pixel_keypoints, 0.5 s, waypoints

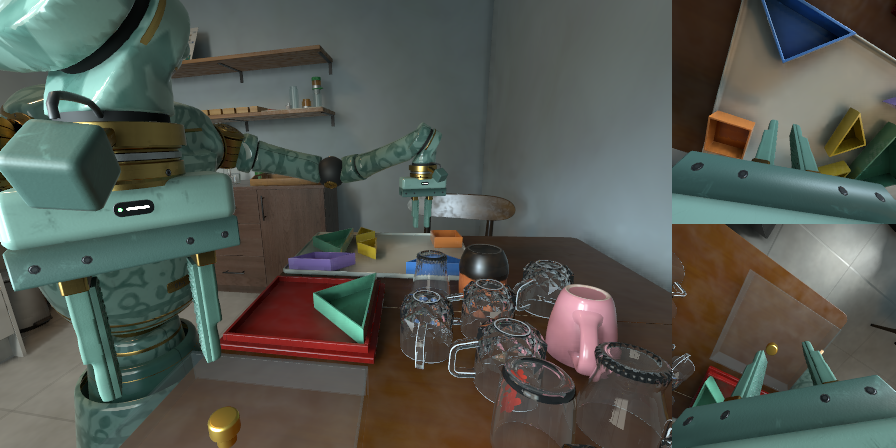R -118 91 220, 5 97 24, -83 17 -53, 50. L 226 -4 857, 3 97 24, -100 3 1, 18. Base. Camera 310, -5 -97 -25

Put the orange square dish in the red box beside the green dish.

R293434501 L597433586588496587602495582 B500500500
